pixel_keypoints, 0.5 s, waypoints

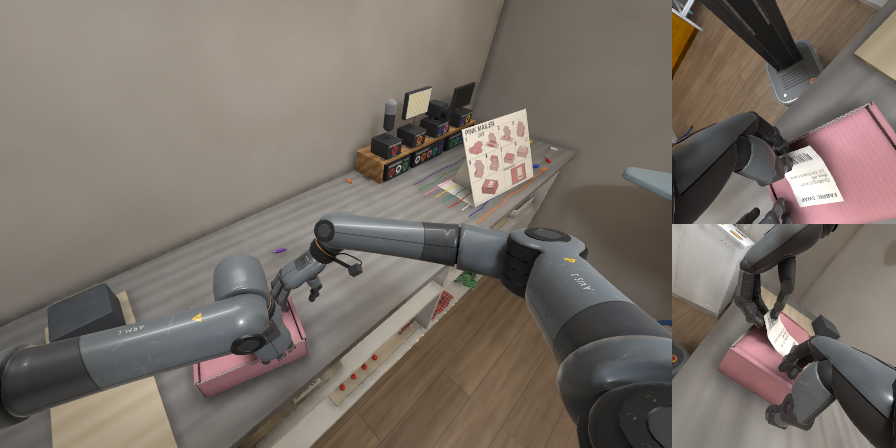R -92 187 695, -9 78 63, -93 17 -34, 51, tips 17 13 123, 27 81 125, 6 80 124, -16 81 121. L -149 231 589, -25 23 94, -51 -86 7, 0, tips 20 -47 121, 25 -58 122, 6 -66 124, -15 -70 121. Base. Camera 1476, 0 -76 -65

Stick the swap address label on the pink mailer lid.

R462565510478609509447621507t500500500i500501500m500502502r500500500 L421646485419631487424643488t503489495i499509497m500500500r500500500 B500500500
